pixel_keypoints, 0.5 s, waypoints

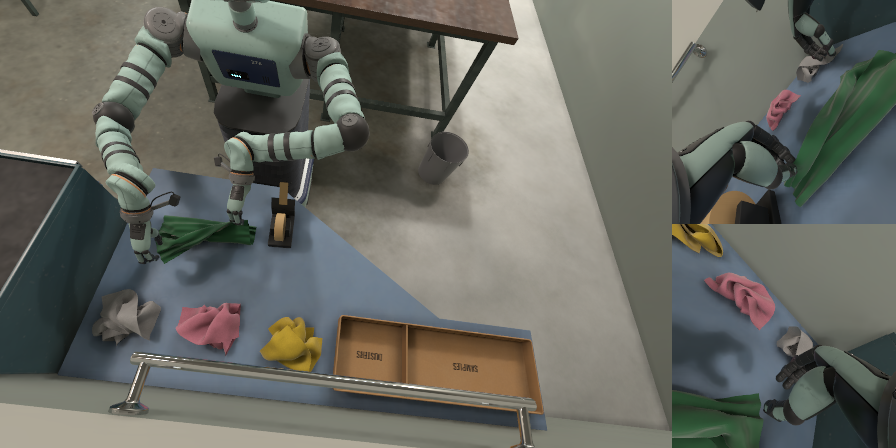R -474 67 800, -11 37 92, -12 92 -38, 26, tips 13 20 104, 18 59 105, 3 59 105. L -280 -15 878, -8 58 81, 9 -80 59, 0, tips 13 -37 103, 17 -48 105, 3 -43 104. Base. Camera 875, 11 -43 -90

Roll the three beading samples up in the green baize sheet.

R299519499326524502319556499t500493500i500506500m500506500 L397449527406486524404494524t501493497i500508497m500501500
